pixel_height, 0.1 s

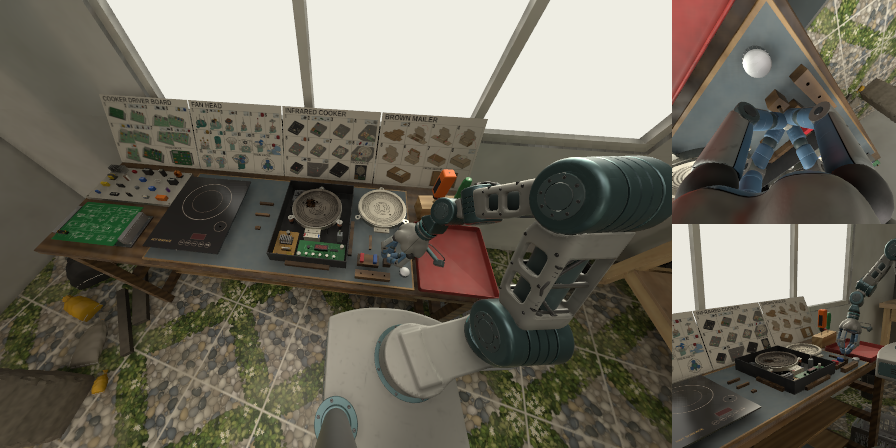R 186 685 348, -39 92 0, -91 -39 12, 6, tips 0 -7 151, 13 0 156, 0 18 159, -11 0 156. Base. Head 3 55. Camera 761, 0 82 57, 100 0 0

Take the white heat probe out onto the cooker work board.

R390255075500500500494t500520486i460500467m500455464r538500468 E500499
